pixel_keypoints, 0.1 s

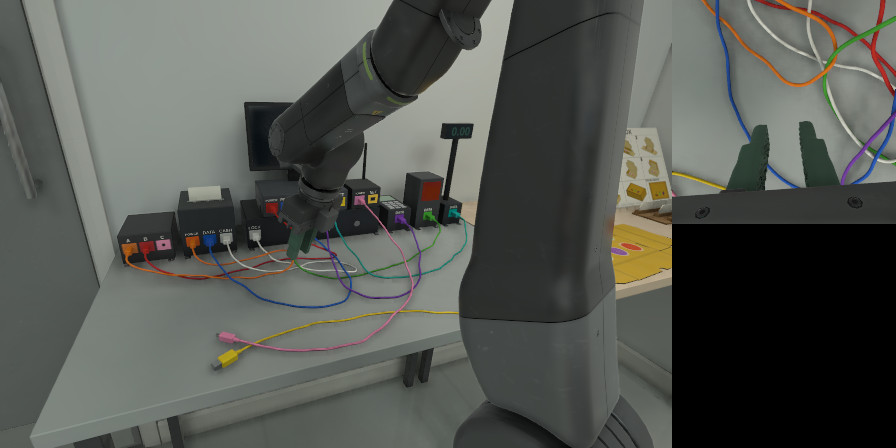R -70 48 647, -30 78 55, 60 -29 74, 24. Base. Camera 1195, 3 -92 -39

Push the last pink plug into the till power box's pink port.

R461479435435569432451553440 B500500500
